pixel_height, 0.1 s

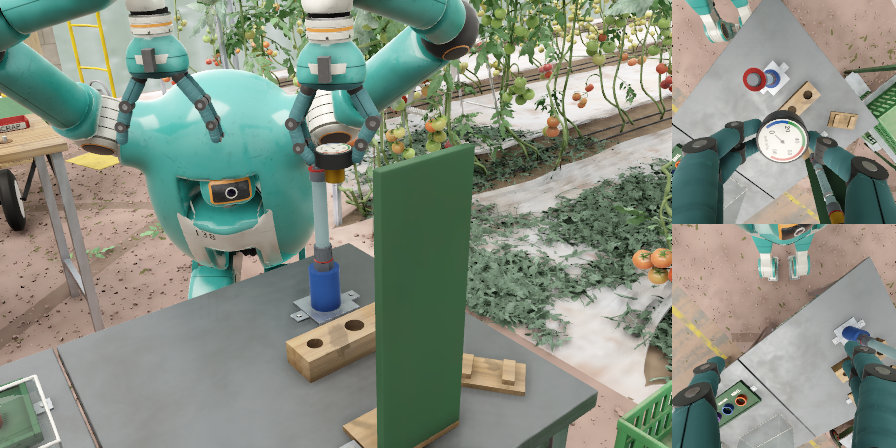R -268 252 902, 0 100 0, 100 0 -1, 126, tips 0 -75 146, 12 74 147, -12 74 147. L -12 254 781, 0 100 0, 98 0 -22, 45, tips 0 31 145, 12 -31 147, -12 -31 146. Base. Camera 542, -2 42 91, 100 4 0

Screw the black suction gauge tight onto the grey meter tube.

R168132291 L323115330501469499485t500480494i500517496m500516496 B500500500
